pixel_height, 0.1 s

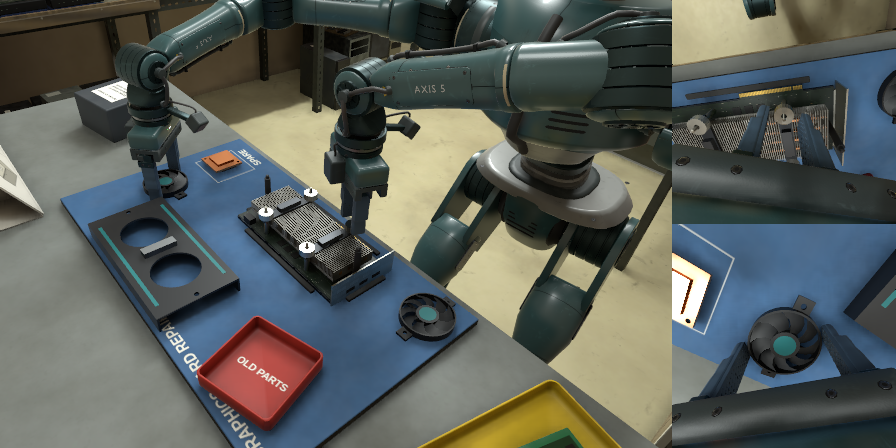R -280 519 751, 0 100 0, -8 0 -100, 84. L 49 467 598, 0 100 0, 32 0 -95, 34. Base. Camera 544, 3 63 78, 100 -5 0

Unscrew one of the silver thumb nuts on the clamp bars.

R164179024 L352216076500562500500
